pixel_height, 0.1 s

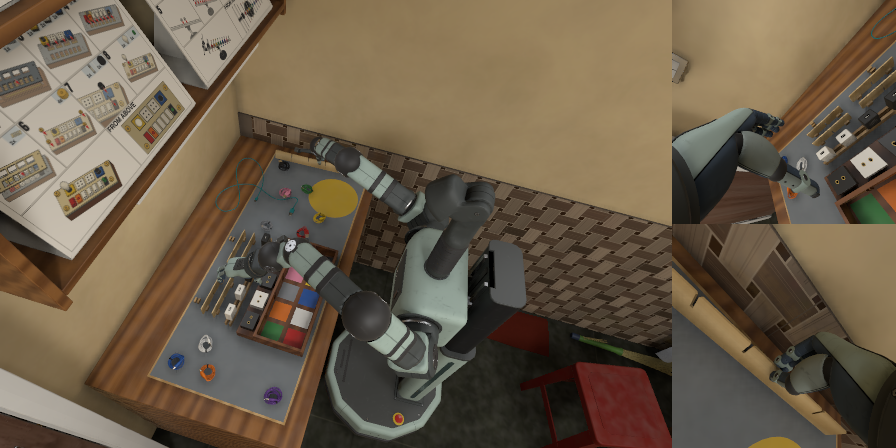R 54 1180 1164, -2 100 0, 29 0 96, 0, tips 12 34 103, 20 43 106, 5 44 105, -9 34 51. L -157 966 496, 0 100 0, 98 0 -21, 81, tips 13 10 103, 18 -89 104, 3 -89 105, -11 -90 102. Base. Camera 1224, 8 81 58, 99 -10 0

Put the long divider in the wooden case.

R319157063t505529484i495483492m499485491r500500499 L241277257 B500500500
